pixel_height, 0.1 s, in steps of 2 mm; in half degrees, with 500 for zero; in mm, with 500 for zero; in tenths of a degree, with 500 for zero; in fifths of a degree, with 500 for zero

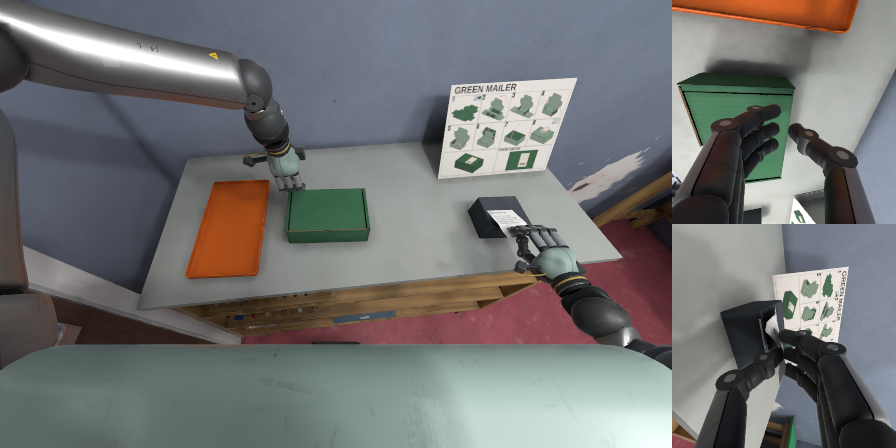R 492 532 319, -3 25 97, 0 -97 25, 0, tips 0 -9 144, 23 3 146, 0 5 147, -23 3 145. L -121 503 474, 8 98 20, -6 -20 98, 9, tips 0 14 145, 23 -13 147, 0 -13 146, -23 -13 146. Base. Head 0 57. Camera 1467, 0 84 54, 100 0 0

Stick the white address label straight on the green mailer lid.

R511224479500500500500t500505497i500500500m500496498r500499499 L294180481500500500499t500500500i500500500m500499500r500500500 B500500500
